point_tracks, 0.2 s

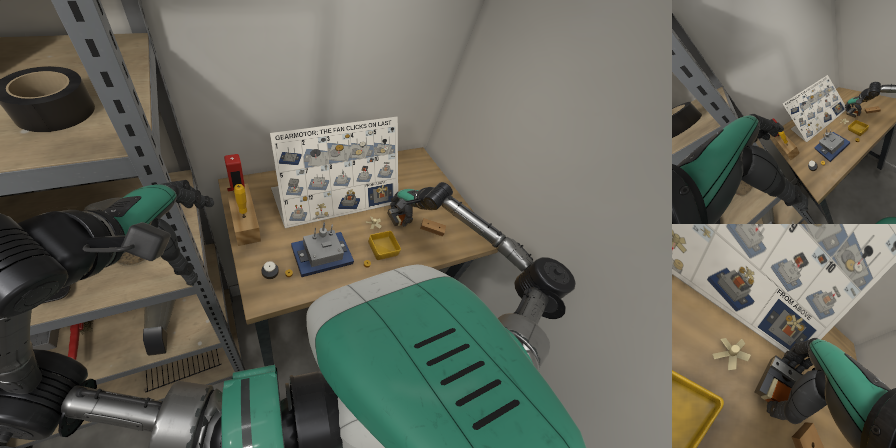R 217 -31 1114, -10 63 77, -33 -75 57, 58, tips 15 10 124, 21 84 126, 4 84 126, -12 84 122, -28 80 109. L -198 19 464, 23 43 88, 2 90 -44, 96, tips 15 12 123, 21 -106 124, 4 -106 125, -13 -107 122, -28 -104 102. Base. Camera 850, 11 -62 -77
0: (408.1, 189.1, 1.022)
1: (403.8, 222.6, 1.092)
2: (393.6, 205.8, 1.136)
3: (0.015, 0.010, 0.124)
4: (0.021, 0.084, 0.126)
5: (0.004, 0.084, 0.126)
6: (-0.012, 0.084, 0.122)
7: (-0.028, 0.080, 0.109)
10: (130.6, 193.5, 0.359)
11: (188.6, 275.6, 0.438)
12: (202.7, 200.8, 0.490)
13: (0.015, 0.012, 0.123)
14: (0.021, -0.106, 0.124)
15: (0.004, -0.106, 0.125)
16: (-0.013, -0.107, 0.122)
17: (-0.028, -0.104, 0.102)
base: (0.000, 0.000, 0.000)

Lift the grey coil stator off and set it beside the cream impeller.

0: (407.0, 191.4, 1.029)
1: (401.8, 222.9, 1.103)
2: (393.7, 209.2, 1.139)
3: (0.015, 0.035, 0.120)
4: (0.021, 0.073, 0.124)
5: (0.004, 0.073, 0.124)
6: (-0.013, 0.081, 0.122)
10: (130.0, 194.1, 0.358)
11: (188.2, 276.1, 0.438)
12: (202.4, 201.1, 0.489)
